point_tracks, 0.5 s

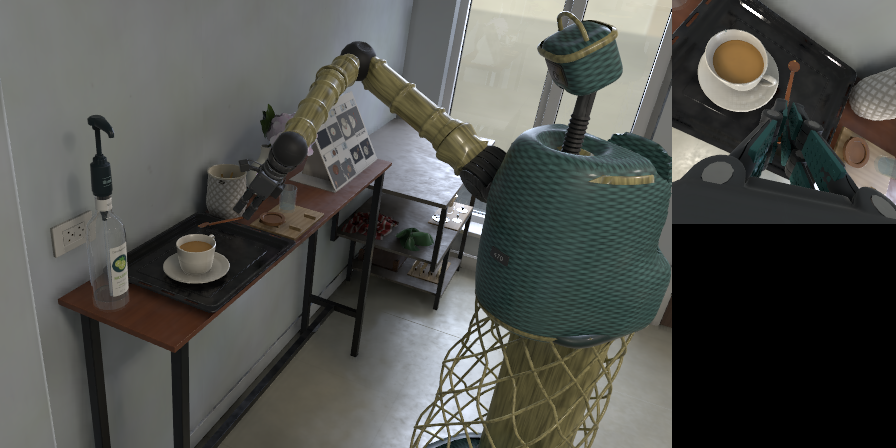R -243 -41 1602, -57 62 54, 22 -52 83, 6. Base. Camera 1878, 10 -89 -45
0: (266.5, 178.0, 1.537)
1: (242.2, 210.2, 1.591)
2: (245.5, 205.4, 1.612)
base: (0.000, 0.000, 0.000)

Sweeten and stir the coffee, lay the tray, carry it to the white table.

0: (281.7, 218.6, 1.583)
1: (249.2, 236.8, 1.639)
2: (252.9, 233.7, 1.656)
